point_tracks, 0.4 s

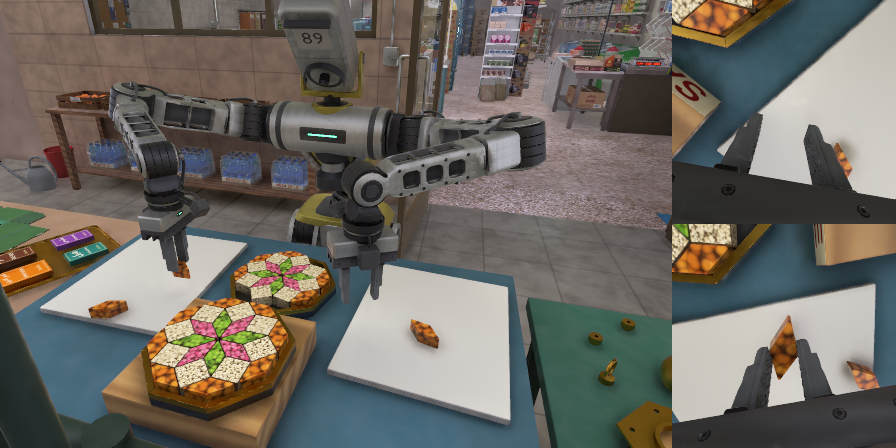R -315 73 818, -1 89 45, -23 44 -87, 26. L 43 124 732, -1 89 45, 97 -11 23, 43. Base. Camera 518, 0 -90 -44
0: (166.0, 204.5, 0.764)
1: (183.2, 253.7, 0.838)
2: (170.0, 265.6, 0.798)
10: (361.5, 232.9, 0.678)
11: (375.8, 290.0, 0.739)
12: (341.9, 295.1, 0.725)
base: (0.000, 0.000, 0.000)

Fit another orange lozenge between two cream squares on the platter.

0: (211.0, 204.3, 0.743)
1: (226.0, 255.8, 0.814)
2: (211.6, 266.4, 0.779)
10: (411.9, 244.8, 0.656)
11: (422.6, 302.5, 0.717)
12: (388.6, 308.2, 0.703)
